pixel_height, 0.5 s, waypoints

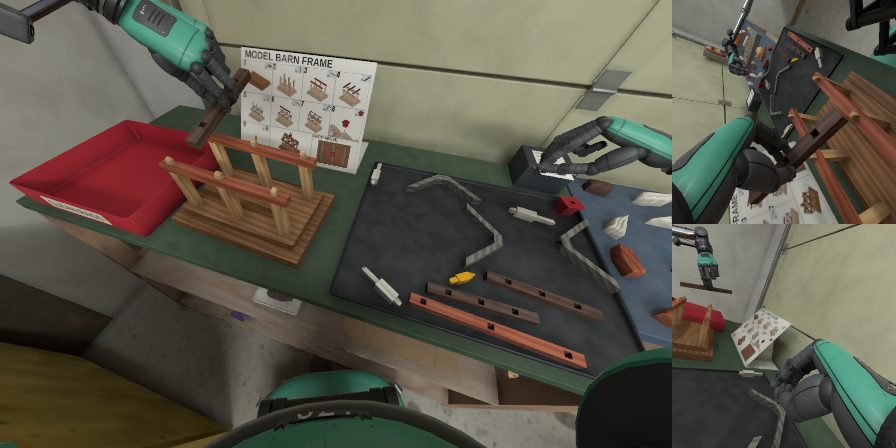R 385 246 337, -59 77 25, -47 -57 68, 0, tips 16 42 121, 25 49 125, 5 47 124, -10 43 56, -22 41 51. L -213 176 424, 11 90 42, -94 -5 35, 14, tips 15 -37 125, 21 -67 128, 3 -66 128, -10 -41 66, -22 -39 59. Base. Camera 447, 1 78 62, 100 -1 0

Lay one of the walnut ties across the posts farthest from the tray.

R546164201t502521491i495487494m499490494r500499504l501499503 L179123218474517504486t500477491i500510498m501511496l500500500 B500500500
